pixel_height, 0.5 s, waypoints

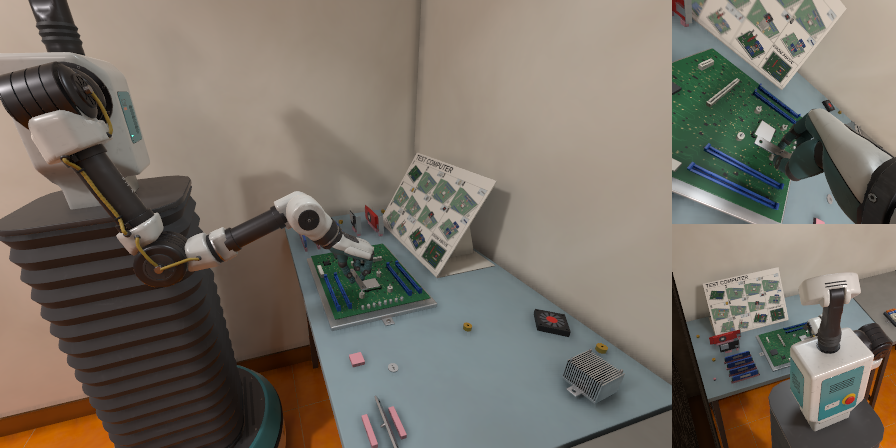R 29 430 641, 5 100 1, 97 -5 25, 3, tips 15 33 124, 17 58 126, 7 45 63, -10 42 56, -22 42 51. Base. Camera 510, -2 41 91, 100 6 0

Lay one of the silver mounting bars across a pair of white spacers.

R356274067500500500497t502511497i501491496m500500500r500500500l501500500 B500500500
